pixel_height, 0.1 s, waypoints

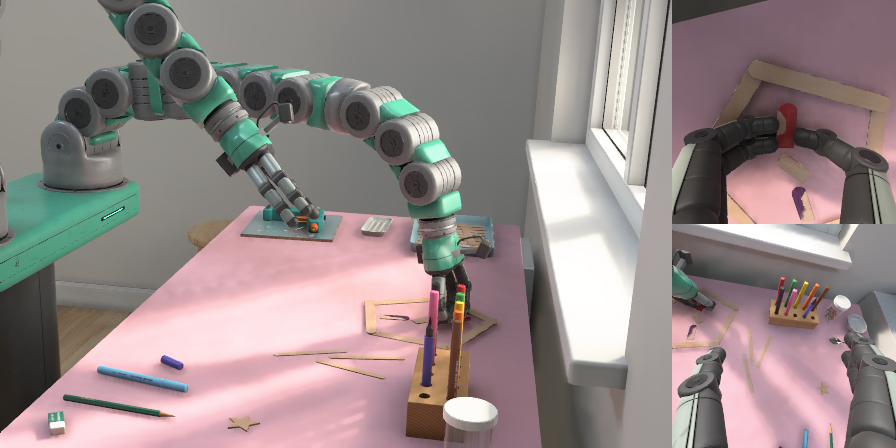R -35 309 1164, 68 69 -25, -12 -24 -96, 126, tips 0 -75 146, 12 74 147, -12 74 147. L 210 540 1358, 20 97 -10, -43 0 -90, 13, tips 0 17 129, 12 -13 130, -12 -13 130. Camera 545, 1 27 96, 100 -3 0

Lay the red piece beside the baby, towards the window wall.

R302210236500500500499t500501500i500501500m500500500 L451320003500500500487t500499500i500501500m500501500
